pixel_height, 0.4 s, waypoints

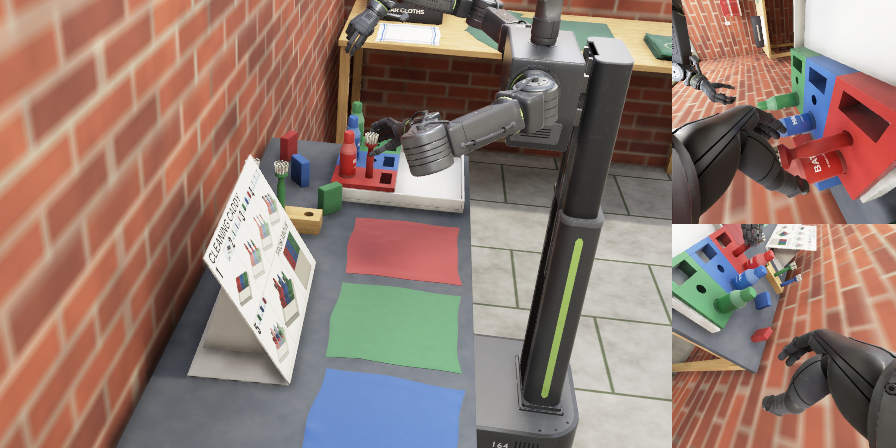R 88 724 2297, -38 91 19, -46 0 -89, 50, tips 12 8 104, 20 70 106, 6 71 105, -8 34 55, -18 32 50. L 138 854 1891, -80 58 14, -13 7 -99, 66, tips 12 0 104, 18 -79 106, 4 -79 106, -11 -87 102, -24 -86 87. Base. Camera 996, 2 50 87, 100 -4 0

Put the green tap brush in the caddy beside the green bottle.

R354048272500500500501t500499500i500500500m500501501r500500500l500500500 L373122209500499501501t500500500i500500500m500500500r500508500l500504503 B500500500
